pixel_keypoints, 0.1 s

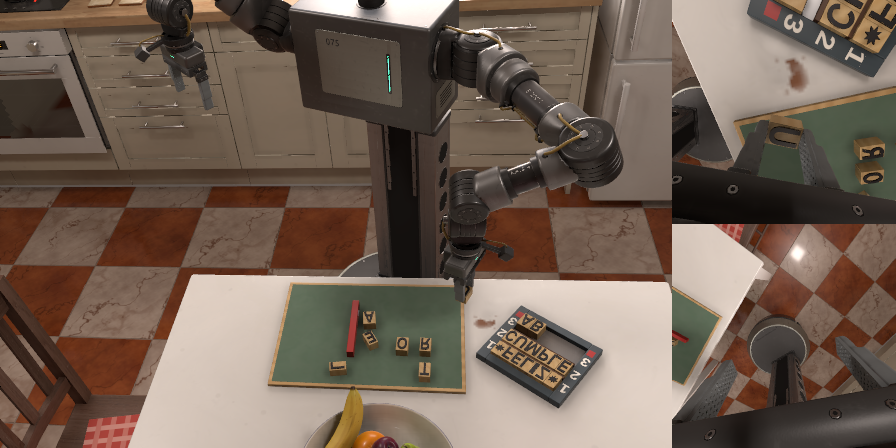R -323 -294 1594, 10 74 66, -66 -45 60, 110. L 284 144 1554, 10 74 67, -54 60 -59, 35. Camera 1999, -10 -74 -66

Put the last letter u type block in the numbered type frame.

R345234500 L654550483647619485657598482
